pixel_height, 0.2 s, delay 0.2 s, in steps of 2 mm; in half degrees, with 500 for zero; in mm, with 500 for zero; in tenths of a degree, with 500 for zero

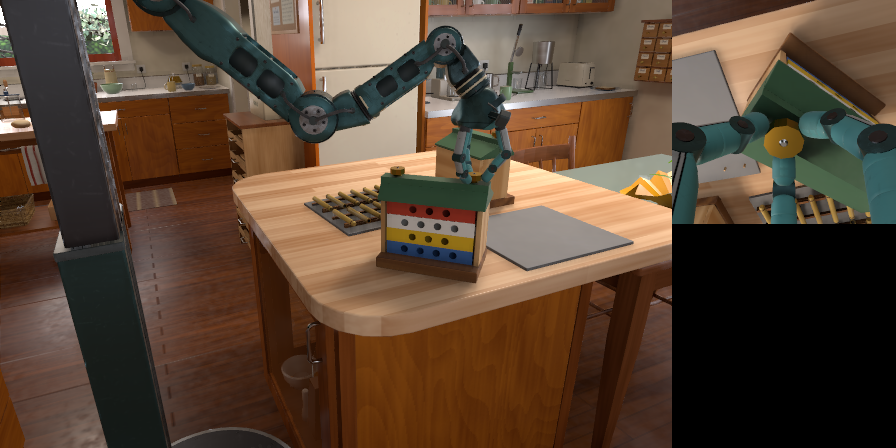R 259 259 897, 0 100 0, -94 0 34, 28, tips 0 -22 152, 19 11 152, -19 11 152. Base. Camera 1377, -1 37 93, 100 3 0

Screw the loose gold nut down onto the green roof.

R473173559500586501480t500514493i481490490m520489489
